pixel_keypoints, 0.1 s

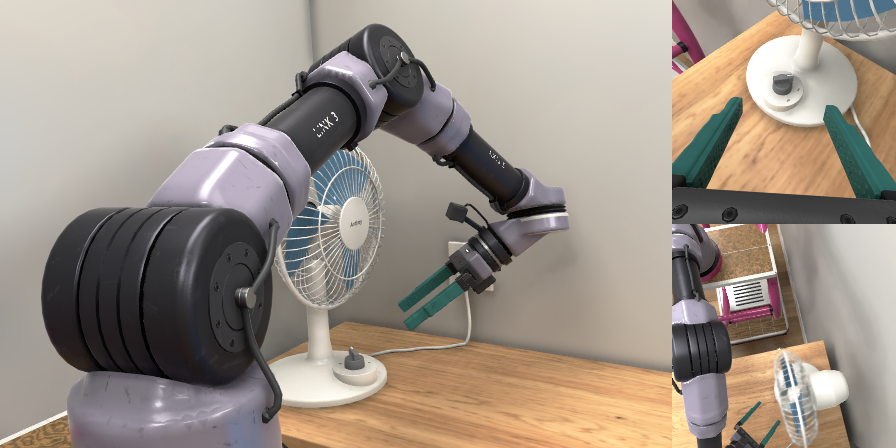R 114 136 1159, -77 63 11, -1 -19 98, 80. Camera 473, -6 -98 -18

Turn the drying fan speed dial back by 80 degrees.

done
